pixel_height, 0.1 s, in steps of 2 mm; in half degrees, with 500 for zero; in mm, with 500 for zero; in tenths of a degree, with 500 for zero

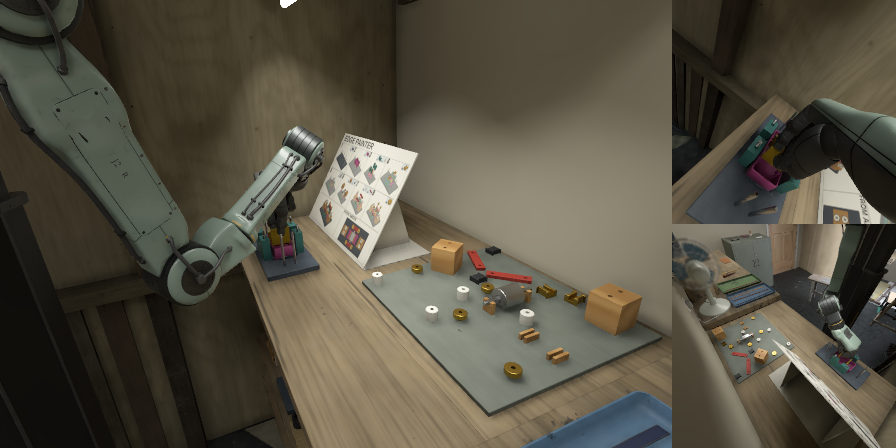R -169 357 909, -7 100 5, -47 -7 88, 0, tips 20 45 149, 31 64 150, 8 62 150, -13 51 67. Base. Camera 1277, -2 37 93, 100 7 0

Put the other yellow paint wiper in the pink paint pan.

R279228458500500500500t501517494i498492497m499491495r500499501 B500500500
